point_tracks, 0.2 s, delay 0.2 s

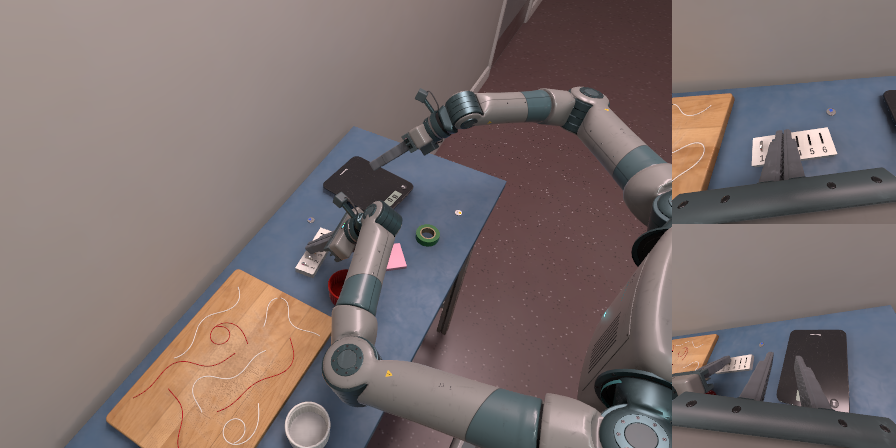R 114 -161 1316, -71 40 58, 49 -32 81, 38. L -60 59 1279, -61 25 75, 42 -69 58, 2. Base. Camera 1049, -2 -65 -76
0: (415.1, 138.8, 1.246)
1: (373.8, 164.0, 1.293)
2: (383.1, 159.1, 1.340)
10: (340.9, 235.2, 1.189)
11: (313.4, 243.2, 1.285)
12: (309.5, 249.4, 1.272)
base: (0.000, 0.000, 0.000)

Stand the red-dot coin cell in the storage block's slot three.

10: (341.2, 236.8, 1.194)
11: (313.6, 244.9, 1.290)
12: (310.0, 250.7, 1.278)
